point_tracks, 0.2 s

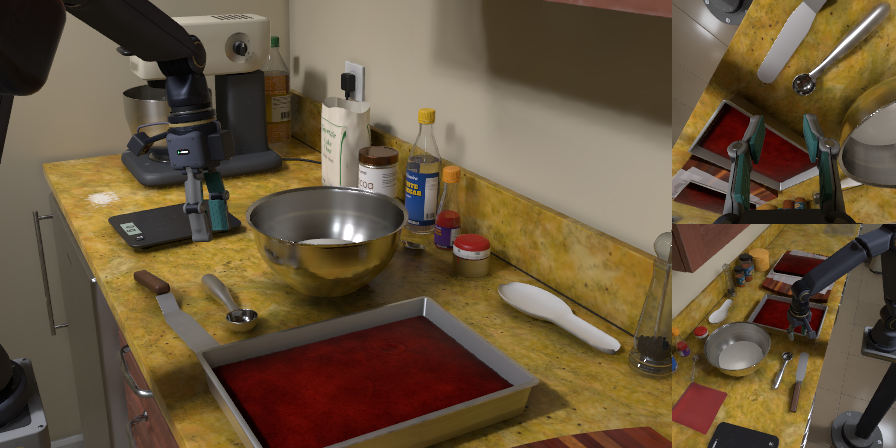R -171 2 1042, 13 96 25, 34 -28 90, 42. Camera 563, 1 -93 -37
0: (195.0, 138.0, 1.012)
1: (199.0, 231.2, 1.015)
2: (221.0, 218.4, 1.070)

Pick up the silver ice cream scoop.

0: (194.6, 146.4, 1.049)
1: (196.0, 236.3, 1.050)
2: (223.0, 224.4, 1.102)
